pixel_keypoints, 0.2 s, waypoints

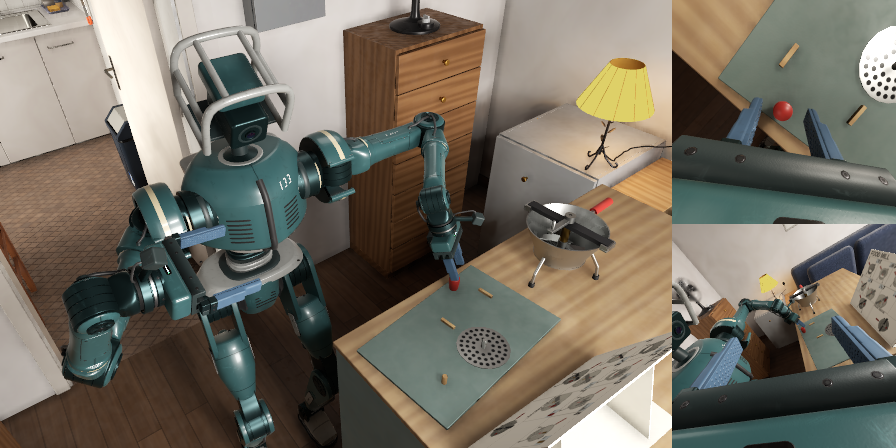R -157 53 796, 80 -27 53, 55 67 -50, 110. L 307 112 1307, 36 81 46, -38 58 -72, 52. Base. Camera 978, -4 -79 -61

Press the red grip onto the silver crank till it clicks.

R322587500 L606508502616579502622552501 B500500500
